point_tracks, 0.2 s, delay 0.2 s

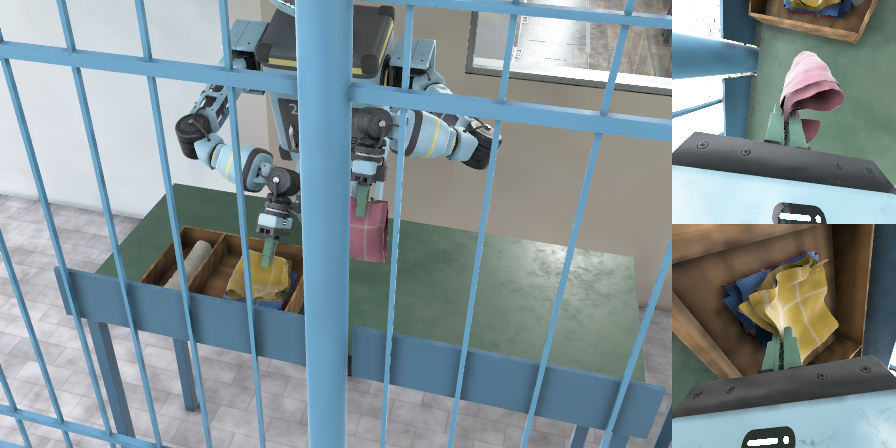R -175 97 1792, -22 98 3, -30 -3 -95, 3. L 59 -29 1656, -13 98 17, 24 -14 96, 4. Base. Camera 1170, 0 -82 -58
0: (275.8, 215.1, 1.788)
1: (267.5, 261.4, 1.803)
2: (264.0, 261.6, 1.781)
10: (367.4, 159.5, 1.636)
11: (361.3, 209.8, 1.668)
12: (359.2, 211.0, 1.645)
base: (0.000, 0.000, 0.000)

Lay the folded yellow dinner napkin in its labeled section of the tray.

0: (275.4, 215.5, 1.784)
1: (268.2, 261.7, 1.808)
2: (261.7, 262.0, 1.767)
10: (367.4, 159.5, 1.636)
11: (361.4, 209.8, 1.668)
12: (359.2, 211.1, 1.645)
